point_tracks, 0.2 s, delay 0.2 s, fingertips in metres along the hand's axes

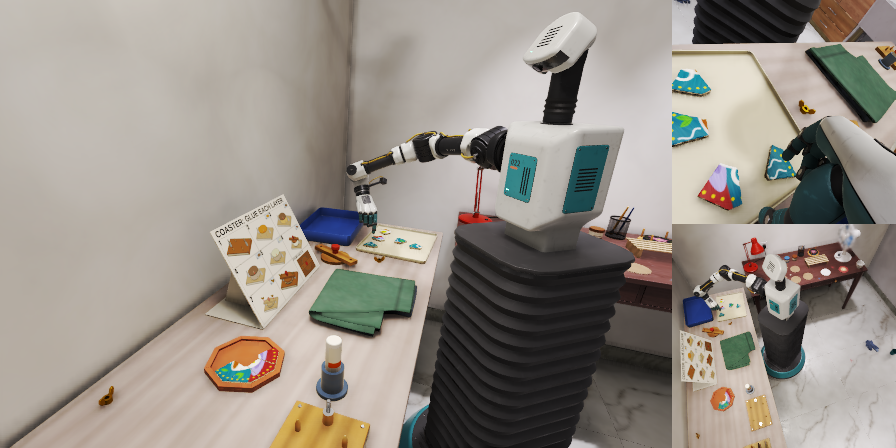R 146 15 1513, 6 92 39, 21 37 -90, 36, tips 15 12 125, 15 82 126, 6 44 74, -9 40 66, -21 39 60. Base. Camera 588, 4 -94 -34
0: (369.4, 199.5, 1.466)
1: (368.0, 224.0, 1.538)
2: (372.0, 229.1, 1.488)
3 thumb: (0.015, 0.012, 0.125)
4 index: (0.015, 0.082, 0.126)
5 middle: (0.006, 0.044, 0.074)
6 ring: (-0.009, 0.040, 0.066)
7 little: (-0.021, 0.039, 0.060)
base: (0.000, 0.000, 0.000)

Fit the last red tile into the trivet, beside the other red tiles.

0: (378.6, 203.2, 1.513)
1: (373.9, 227.7, 1.578)
2: (379.2, 232.2, 1.528)
6 ring: (-0.009, 0.040, 0.065)
7 little: (-0.021, 0.039, 0.059)
